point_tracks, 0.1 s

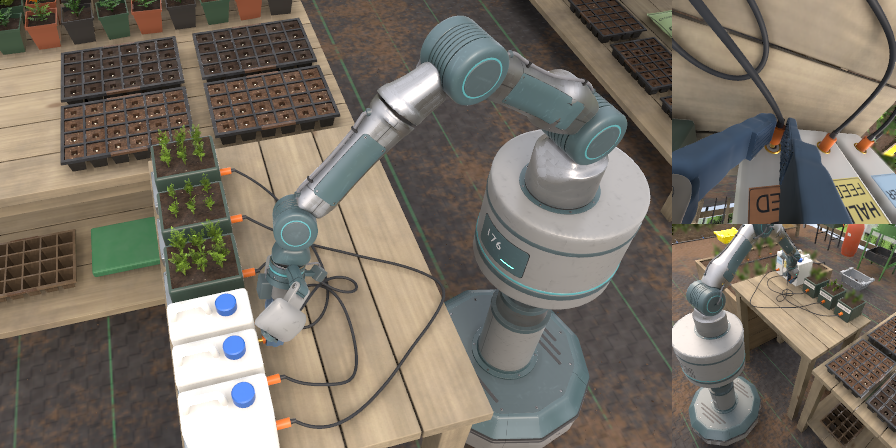R -114 211 1221, -18 86 47, 28 51 -82, 12. Base. Camera 1973, 0 -65 -76
0: (282.8, 283.7, 1.164)
1: (271.9, 331.1, 1.234)
2: (275.2, 342.0, 1.208)
base: (0.000, 0.000, 0.000)

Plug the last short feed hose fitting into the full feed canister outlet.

0: (279.3, 284.4, 1.162)
1: (269.0, 333.8, 1.227)
2: (271.1, 340.8, 1.211)
